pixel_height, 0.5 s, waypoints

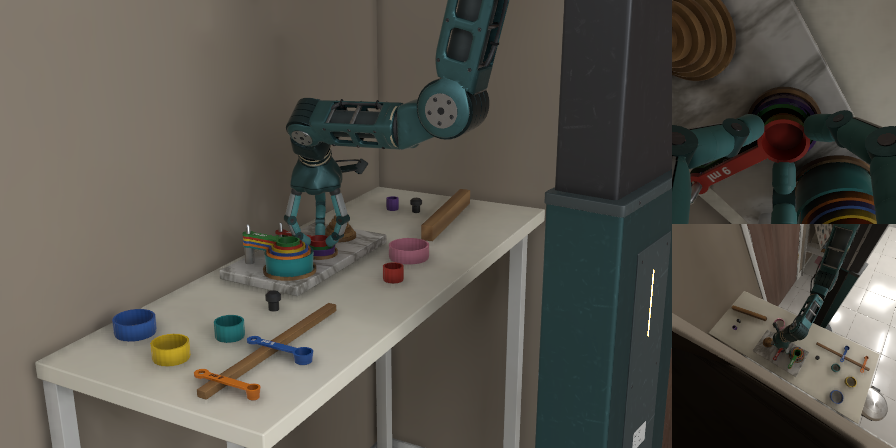R -48 535 1555, 0 100 3, -8 3 -100, 34, tips 0 -26 152, 22 13 151, -21 12 152. Base. Camera 590, -1 31 95, 100 3 0

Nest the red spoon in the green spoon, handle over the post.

R318235055500500500504t500499500i502501500m498501500
